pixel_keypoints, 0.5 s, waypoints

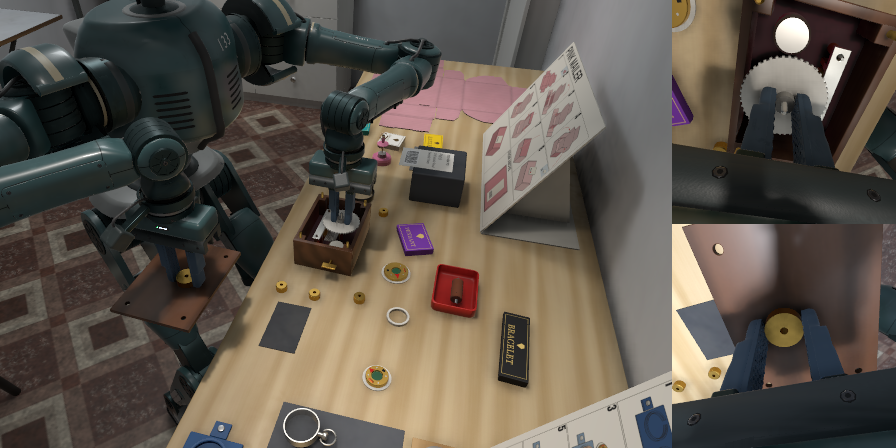R -218 73 715, -2 78 63, -96 -19 20, 29. L 11 -16 917, -2 78 63, -96 -19 21, 15. Base. Camera 646, 2 -77 -63

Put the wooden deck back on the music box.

R334476500356575504344571496 L507412509500491507510495510 B500500500
